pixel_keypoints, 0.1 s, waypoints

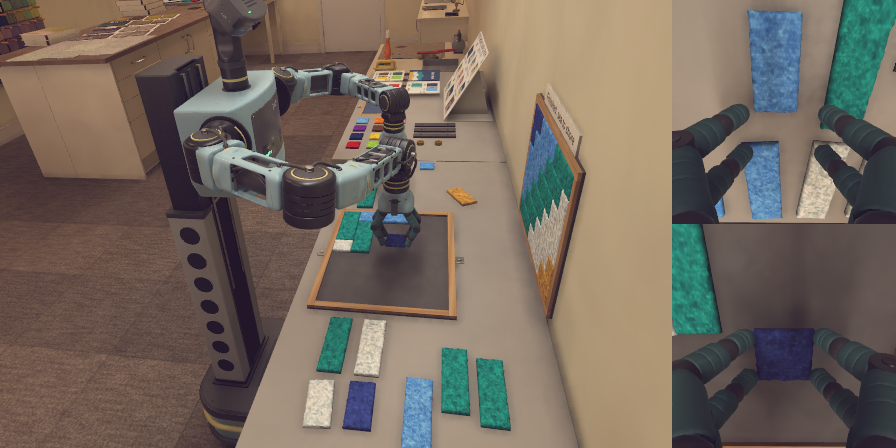R 146 31 1151, 6 85 53, 98 5 -19, 43, tips 19 -29 131, 19 30 131, -19 29 131, -19 -30 131. L 172 -160 1451, 4 85 53, -99 -4 13, 51, tips 19 34 131, 19 -34 131, -19 -34 131, -19 34 131. Base. Camera 711, -7 -84 -53

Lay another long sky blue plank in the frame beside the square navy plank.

R577423572567484568584486570t500503500i500493499m500494499r500506499 L563351539548404538573406537t500500500i500500500m500500500 B500500500
